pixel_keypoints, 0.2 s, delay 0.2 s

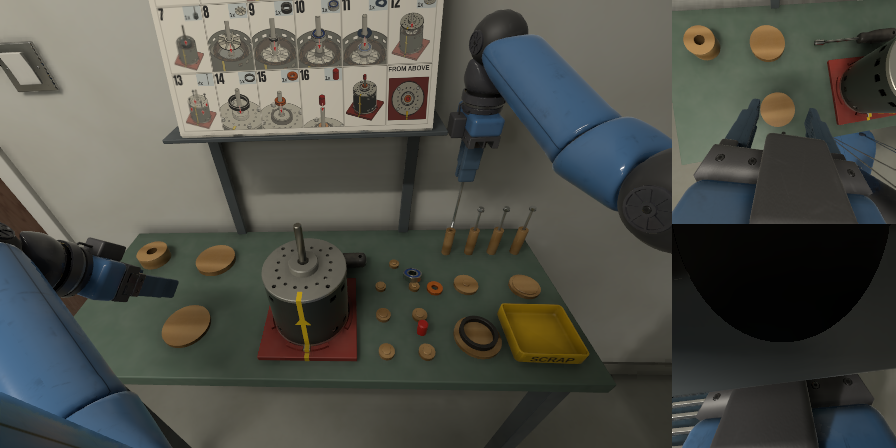R 249 -98 602, 5 77 64, 4 -64 77, 9. L -302 95 509, 24 28 93, 94 18 -29, 66. Base. Camera 1314, -5 -77 -64

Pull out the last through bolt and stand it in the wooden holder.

R641335508627430513624423501 L241570499 B500500500
